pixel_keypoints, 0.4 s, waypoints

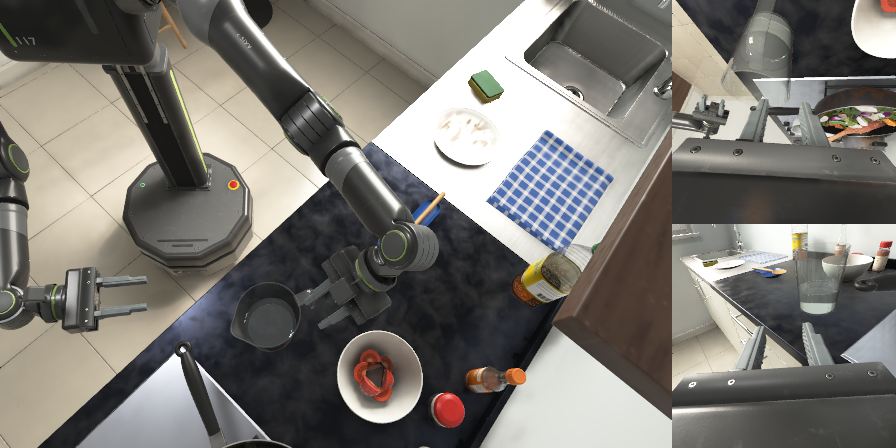R -378 135 760, 94 -6 33, 19 90 -39, 43. L -28 148 674, -63 55 54, 52 82 -23, 36. Camera 1779, 10 -41 -91

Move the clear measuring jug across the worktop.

R233614500 L489632611449698573434658572
